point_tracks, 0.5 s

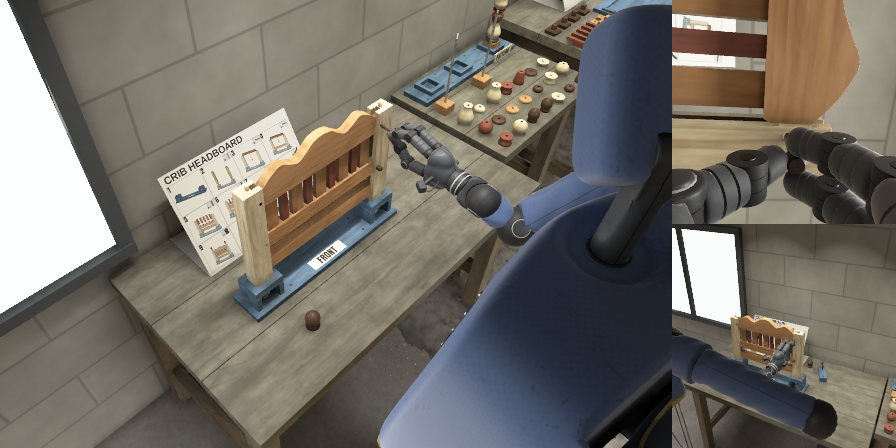R 152 -210 1339, -69 -60 41, 7 -62 -78, 0, tips 0 -9 176, 15 11 178, -15 11 178. Base. Camera 1889, 1 -68 -74
0: (434.2, 164.7, 1.290)
1: (396.2, 140.5, 1.347)
2: (397.5, 134.5, 1.331)
3: (0.000, -0.009, 0.176)
4: (0.015, 0.011, 0.178)
5: (-0.015, 0.011, 0.178)
base: (0.000, 0.000, 0.000)

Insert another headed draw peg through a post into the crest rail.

0: (426.5, 161.4, 1.301)
1: (389.4, 137.0, 1.357)
2: (390.7, 131.0, 1.342)
3: (0.000, -0.006, 0.175)
4: (0.015, 0.009, 0.178)
5: (-0.015, 0.009, 0.178)
